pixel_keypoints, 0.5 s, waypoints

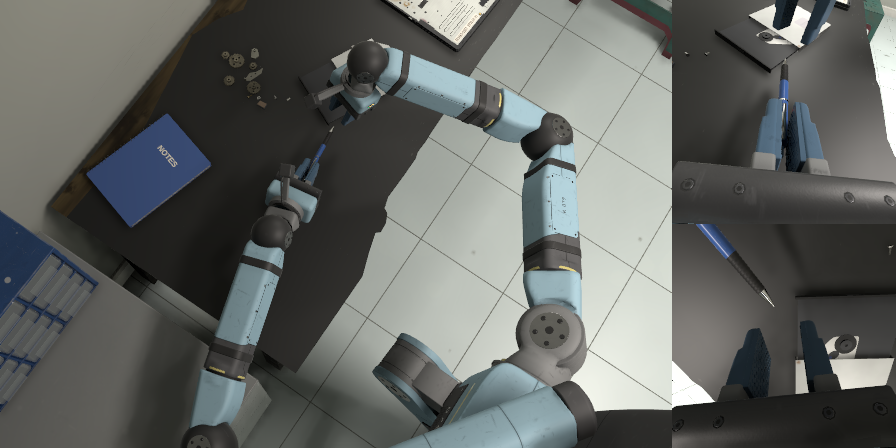R 17 -233 1623, -24 38 89, -63 -76 16, 30. L -53 -108 1589, 39 -74 55, 91 42 -8, 9. Camera 2326, 4 -27 -96

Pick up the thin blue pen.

R551246522529303519525270521 L440481513470419513461413513
